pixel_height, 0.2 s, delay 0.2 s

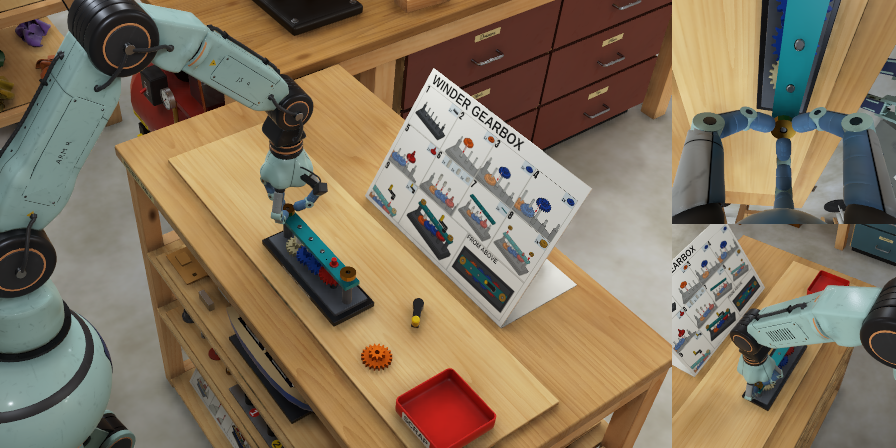R -70 1127 1208, -1 100 0, -97 -1 -24, 22, tips 0 -20 131, 16 9 132, -16 9 132. Base. Camera 1222, 1 69 72, 100 -2 0

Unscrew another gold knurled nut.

R287210095500491500485t500504498i493496495m508496495 B500500500
